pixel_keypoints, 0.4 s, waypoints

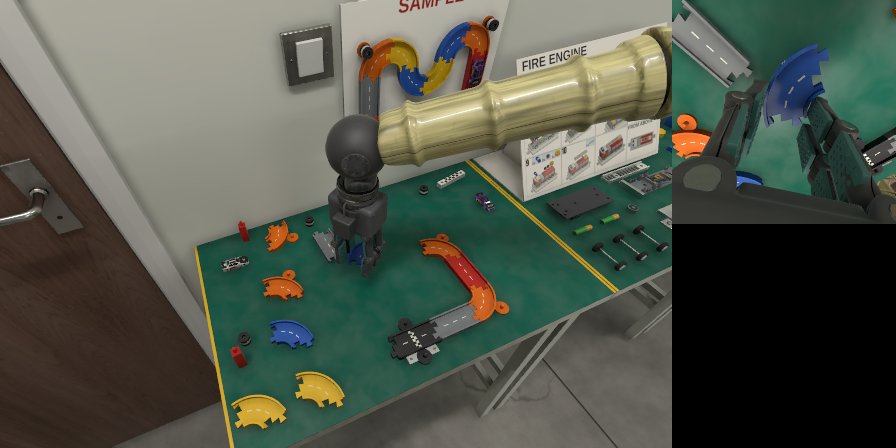R 40 56 658, 5 69 72, 82 39 -43, 41. Base. Camera 583, -5 -69 -72

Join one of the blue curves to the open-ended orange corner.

R582468525560536509591543533 B500500500
